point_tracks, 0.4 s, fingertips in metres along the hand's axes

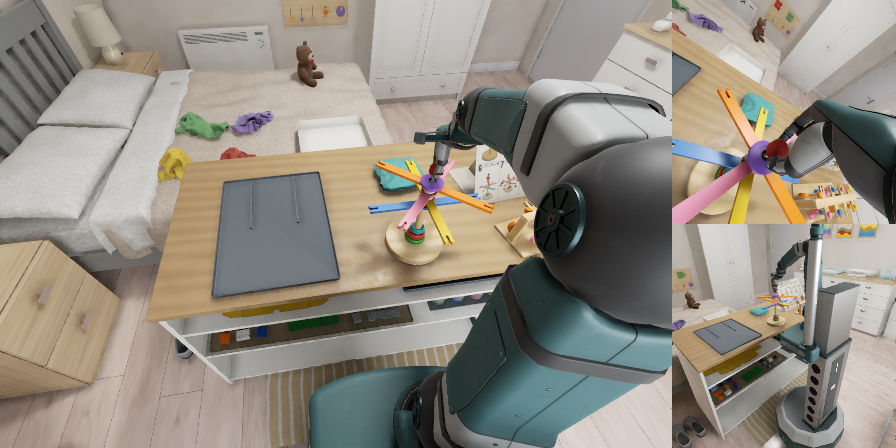R 235 -132 698, 0 63 78, 18 -77 62, 16, tips 15 25 125, 16 67 125, 7 45 64. Base. Head -5 50. Camera 1525, 0 -64 -77
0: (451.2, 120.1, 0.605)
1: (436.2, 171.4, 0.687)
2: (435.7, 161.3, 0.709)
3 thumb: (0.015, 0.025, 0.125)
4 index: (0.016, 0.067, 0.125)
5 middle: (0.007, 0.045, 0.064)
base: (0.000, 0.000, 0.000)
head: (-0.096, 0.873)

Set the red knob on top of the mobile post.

0: (449.6, 124.7, 0.613)
1: (434.9, 172.7, 0.700)
2: (434.7, 166.9, 0.713)
3 thumb: (0.015, 0.031, 0.123)
4 index: (0.016, 0.060, 0.124)
head: (-0.097, 0.872)
